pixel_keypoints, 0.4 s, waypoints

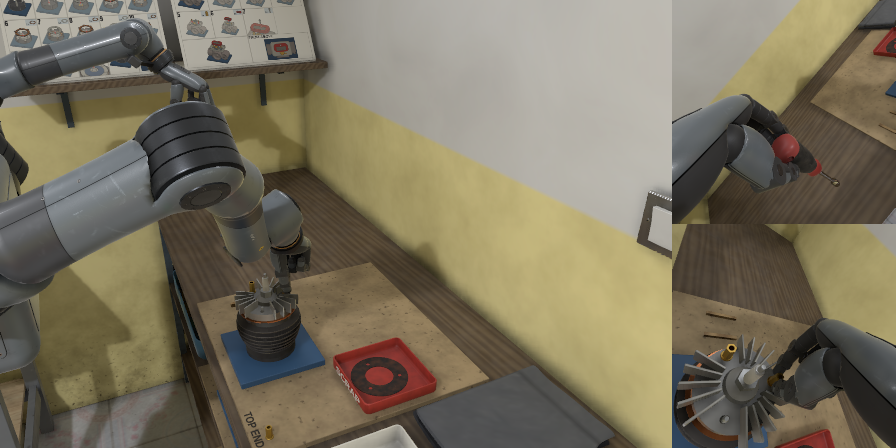R -94 118 1085, 1 90 43, 18 -42 89, 0, tips 16 37 123, 24 57 125, 6 45 64, -13 42 58. L -336 -245 1317, 1 90 43, -99 6 -10, 20, tips 16 -28 124, 25 -67 125, 6 -60 123, -14 -43 57. Base. Camera 738, -2 -90 -43

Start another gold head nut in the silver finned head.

R447508496447593499455586495t502507498i499493497m500500500r500499501 L352268500353345500363344499t503486496i499513496m499502499r500500500 B500500500
